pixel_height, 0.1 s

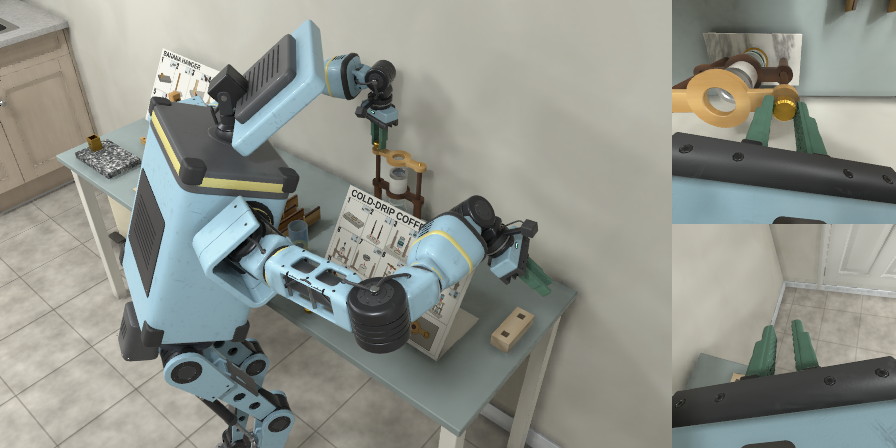R 393 856 894, 73 64 -25, -33 0 -95, 19. L 102 915 1566, 0 100 0, -57 0 82, 25. Base. Camera 1207, -2 61 79, 100 3 0

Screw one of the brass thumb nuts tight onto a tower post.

R543284351 L378142292500554500476 B500500500
